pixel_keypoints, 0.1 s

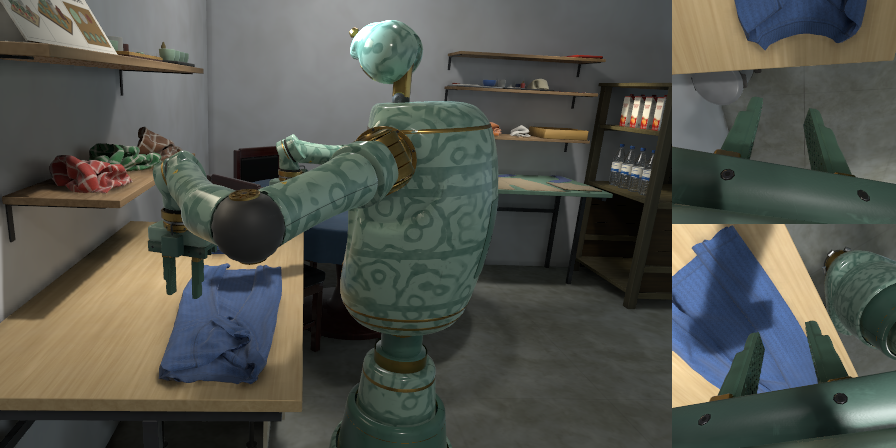R -141 -9 1514, -6 97 25, 97 12 -22, 41. L -279 120 938, -5 96 27, 97 11 -21, 41. Base. Camera 1397, 5 -96 -26

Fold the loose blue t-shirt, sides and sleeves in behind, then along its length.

R453435500442492500461496500 L347502501 B483542463
